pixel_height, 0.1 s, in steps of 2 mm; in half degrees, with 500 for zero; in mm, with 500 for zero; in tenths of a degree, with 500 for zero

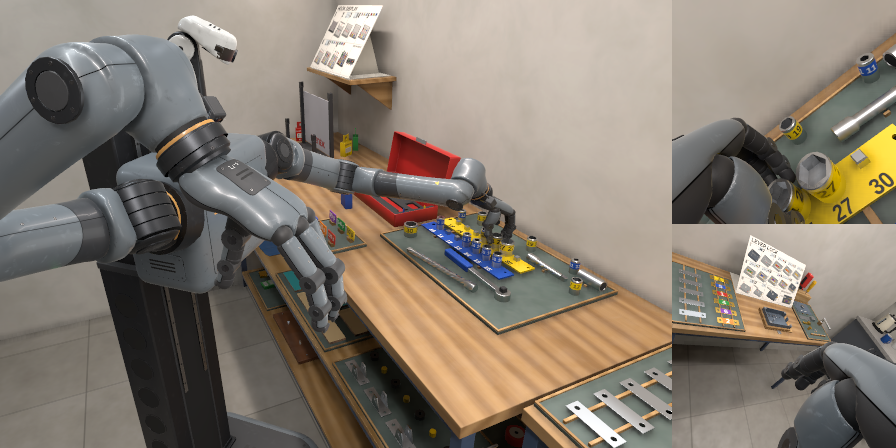R -63 254 399, 0 100 0, 94 0 -35, 96, tips 17 -13 122, 29 106 123, 6 107 125, -18 107 121. L 430 602 1178, 1 100 0, -91 1 -41, 27, tips 16 -25 123, 25 -67 124, 6 -69 124, -13 -42 57. Base. Camera 1453, -1 42 91, 100 2 0

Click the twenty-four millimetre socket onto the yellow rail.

R276286599 L496238424500500501502t500500500i500498500m500498500r500501501 B500500500
